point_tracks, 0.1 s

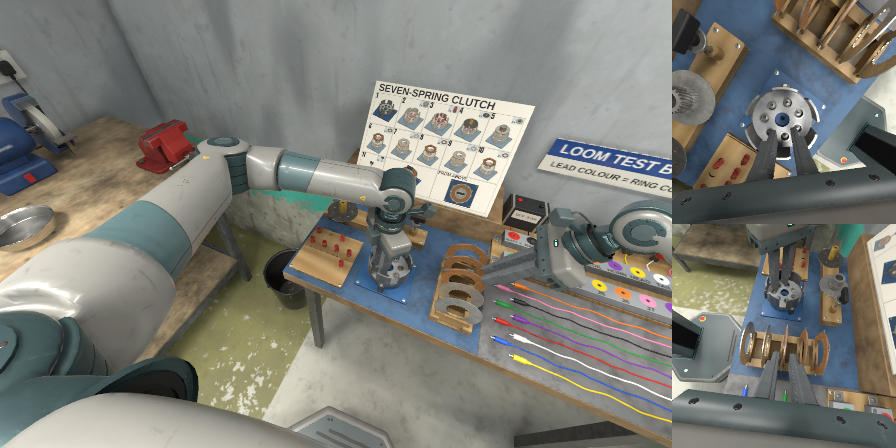R 348 115 594, -45 43 78, 43 -67 61, 18. L 115 113 692, 0 68 73, 31 70 -65, 25. Base. Camera 633, 0 -68 -74
0: (545.6, 256.1, 0.500)
1: (487.8, 280.2, 0.582)
2: (489.0, 267.1, 0.606)
10: (385.0, 236.6, 0.604)
11: (382.3, 272.6, 0.678)
12: (375.2, 259.0, 0.707)
base: (0.000, 0.000, 0.000)

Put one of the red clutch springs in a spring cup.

10: (384.9, 236.9, 0.605)
11: (383.0, 274.3, 0.675)
12: (374.5, 258.0, 0.710)
